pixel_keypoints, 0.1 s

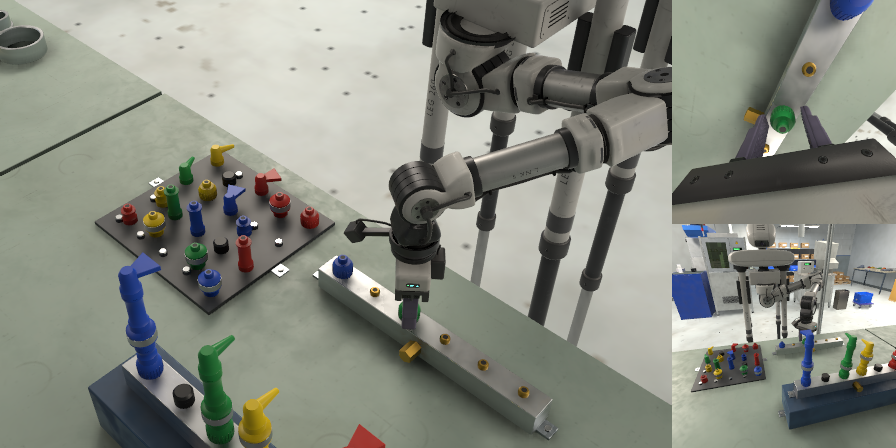R 109 124 1217, 1 74 67, 7 -67 74, 46. Base. Camera 966, 0 -74 -67

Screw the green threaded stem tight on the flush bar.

R576536500571633512572613488 B500500500
